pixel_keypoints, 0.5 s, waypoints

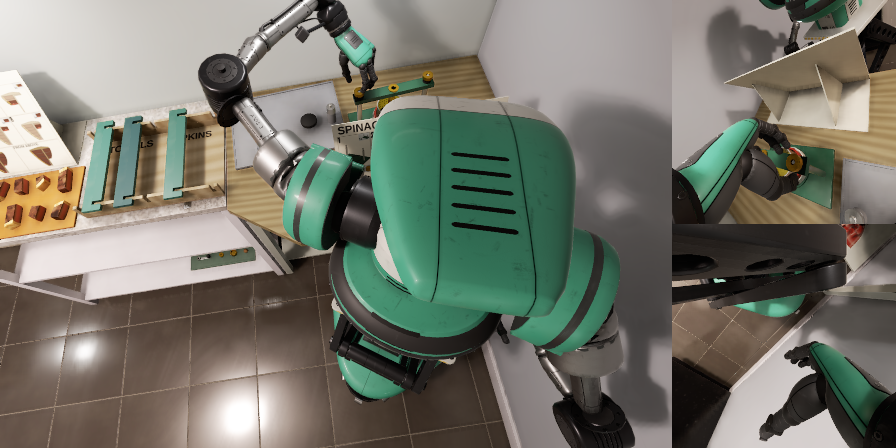R 427 284 926, 27 96 6, 4 -7 100, 96, tips 15 -12 123, 21 106 124, 4 106 125, -13 107 122, -28 104 102. L 57 -386 944, 9 39 92, -78 -54 31, 38, tips 15 -21 124, 24 -74 125, 6 -73 125, -10 -40 65, -21 -39 59. Base. Camera 1778, -8 -40 -91

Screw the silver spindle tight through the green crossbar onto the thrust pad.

R646592501667668501649645501 L512226498503281495526286500t500500500i500500500m500500500r500500500l500500501 B500500500
